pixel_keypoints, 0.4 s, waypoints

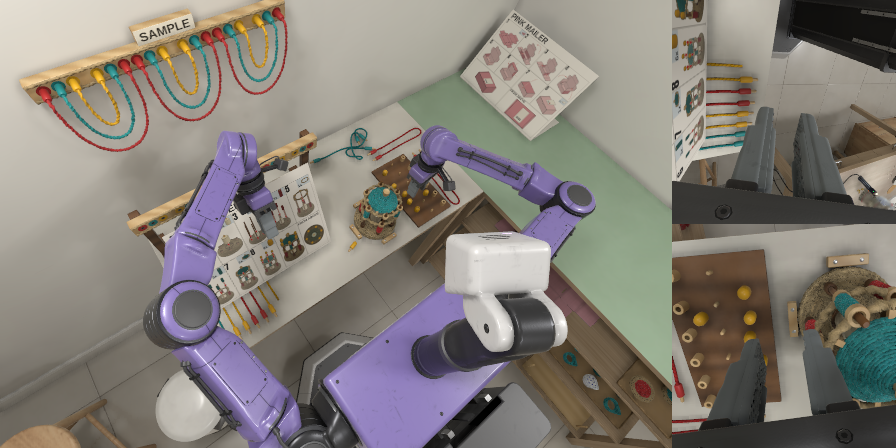R 245 -108 1098, -8 46 88, -75 56 -36, 31. L -158 14 855, 20 76 62, 54 44 -72, 19. Base. Camera 1096, 9 -44 -89

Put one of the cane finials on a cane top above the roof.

R586426627582453612568458620 L415445500 B500500500
